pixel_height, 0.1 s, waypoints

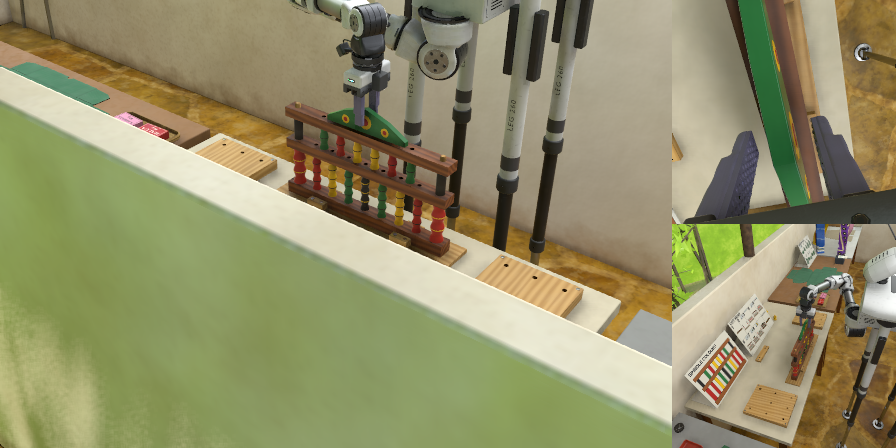R 67 848 1664, 0 100 0, 62 0 78, 40. Base. Camera 1139, 0 57 82, 100 0 0

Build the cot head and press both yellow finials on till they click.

R362101327500499500501 B500500500
